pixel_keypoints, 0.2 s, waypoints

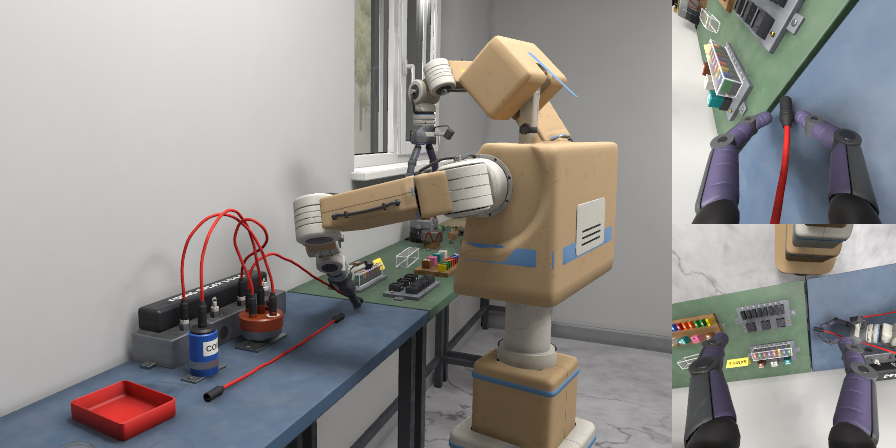R 240 -122 1635, 1 99 15, -63 12 -77, 126, tips 0 -74 146, 0 74 147. L 49 196 1625, 28 51 81, 35 74 -58, 26, tips 0 21 146, 0 -22 146. Base. Camera 465, 0 -99 -15

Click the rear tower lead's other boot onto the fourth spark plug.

R586367500599430500571435500i500500500 L506580502520616504515599501t500495500i500505500 B500500500
